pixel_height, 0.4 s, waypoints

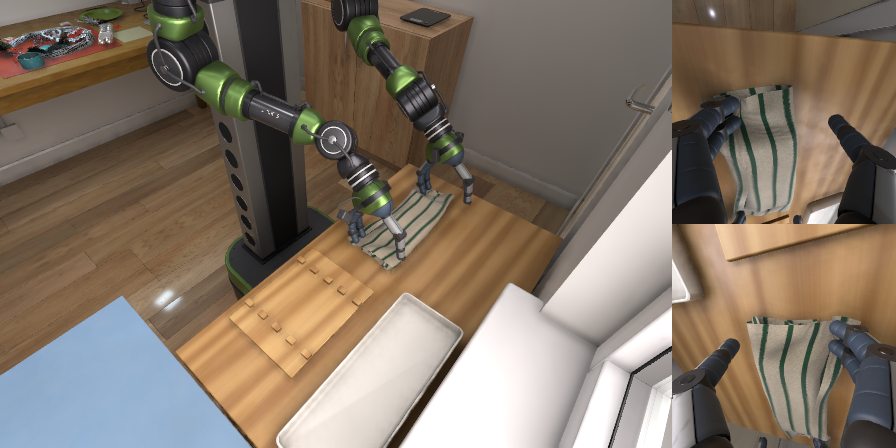R 100 593 511, 19 96 -19, -69 27 68, 99, tips 0 -59 145, 12 57 146, -12 58 146. L 280 593 681, 20 96 -19, 68 -27 -68, 98, tips 0 59 145, 12 -56 146, -12 -57 146. Base. Camera 626, 1 72 69, 100 -2 0

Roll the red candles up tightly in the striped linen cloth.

R373233045505500506501t500500501i500503500m500501501 L436185044505500506504t500500500i500496500m500497500 B499499500
